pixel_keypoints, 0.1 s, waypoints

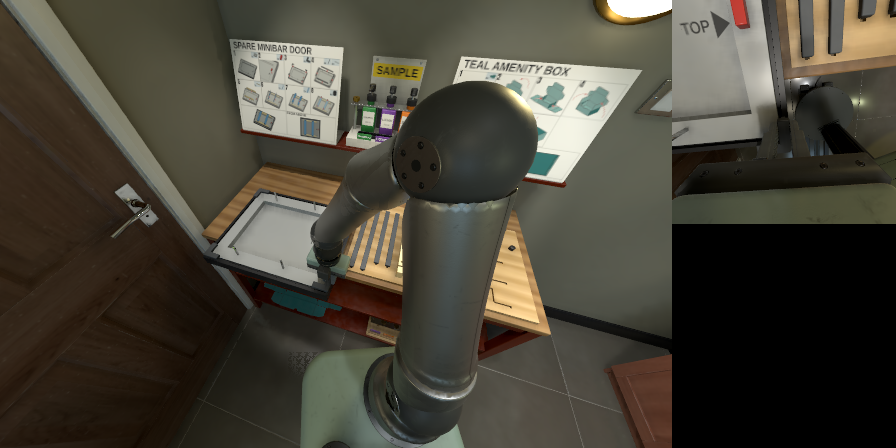R -20 167 686, 0 65 76, 94 25 -22, 16. Base. Camera 698, 0 -66 -75

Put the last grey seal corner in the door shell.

R490549512488579508494582513 B500500500
